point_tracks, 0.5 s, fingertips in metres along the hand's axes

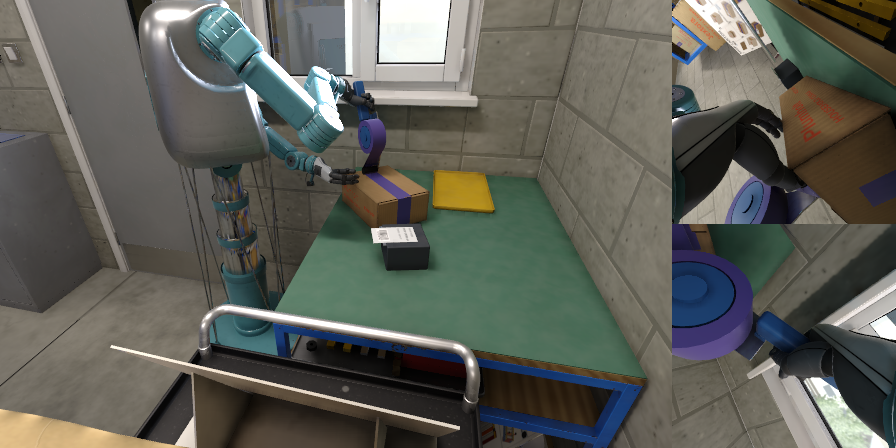R 141 -417 1230, 100 4 -4, 4 -2 100, 0, tips 42 70 102, 20 36 98, 7 38 67. L 59 -164 1253, 100 3 8, -6 -42 90, 70, tips 13 -4 124, 21 -89 125, 4 -89 125. Base. Camera 1409, -3 -87 -49
0: (341.2, 97.3, 1.235)
1: (377.3, 97.1, 1.220)
2: (376.9, 99.0, 1.240)
3 thumb: (0.042, 0.070, 0.102)
4 index: (0.020, 0.036, 0.098)
5 middle: (0.007, 0.038, 0.067)
10: (317.1, 173.6, 1.243)
11: (351.0, 171.0, 1.293)
12: (353.9, 179.1, 1.212)
13 thumb: (0.013, -0.004, 0.124)
14 index: (0.021, -0.089, 0.125)
15 middle: (0.004, -0.089, 0.125)
base: (0.000, 0.000, 0.000)

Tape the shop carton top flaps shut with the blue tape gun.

0: (333.5, 98.1, 1.295)
1: (367.8, 96.2, 1.277)
2: (367.7, 98.4, 1.297)
3 thumb: (0.039, 0.088, 0.086)
4 index: (0.020, 0.031, 0.093)
5 middle: (0.008, 0.039, 0.059)
10: (317.3, 174.8, 1.246)
11: (351.1, 172.6, 1.298)
12: (353.9, 180.8, 1.216)
13 thumb: (0.022, -0.004, 0.124)
14 index: (0.023, -0.090, 0.125)
